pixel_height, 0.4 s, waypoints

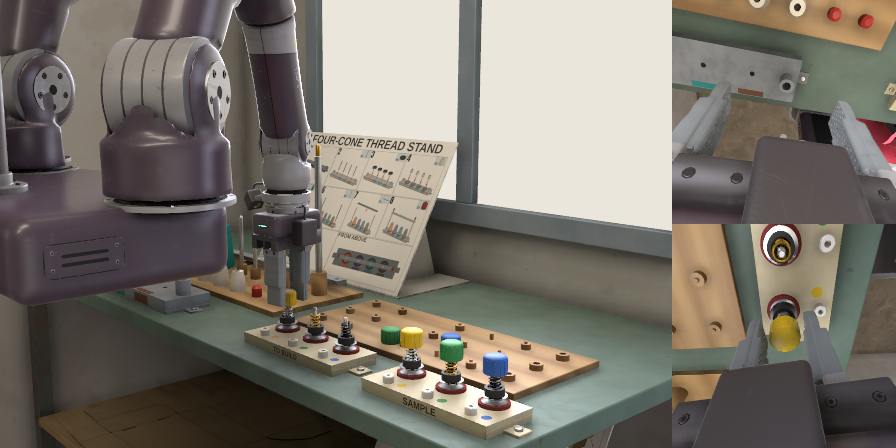R -72 315 1223, 0 100 0, -66 -1 -75, 36. L -232 195 1446, 0 100 0, 64 0 -76, 94. Base. Camera 385, 0 17 99, 100 1 0

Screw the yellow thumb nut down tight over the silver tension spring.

R287293071500391501500 L199192190 B500500500
